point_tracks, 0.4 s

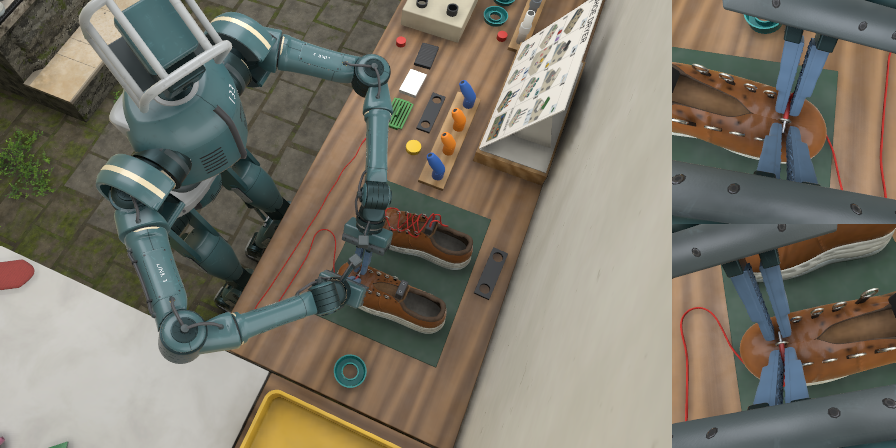R 45 143 1383, 34 -7 94, 89 35 -30, 5. L 62 110 1398, -14 84 53, -89 -34 31, 8. Base. Camera 1392, -2 -43 -90
0: (337.0, 289.6, 1.271)
1: (348.9, 279.0, 1.387)
2: (357.8, 282.8, 1.380)
10: (368.0, 226.8, 1.335)
11: (354.8, 264.8, 1.403)
12: (364.8, 268.9, 1.394)
base: (0.000, 0.000, 0.000)

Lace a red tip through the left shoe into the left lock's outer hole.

0: (337.1, 288.9, 1.271)
1: (349.9, 278.8, 1.386)
2: (357.1, 281.8, 1.380)
10: (368.8, 227.3, 1.335)
11: (354.7, 265.1, 1.403)
12: (365.1, 269.4, 1.394)
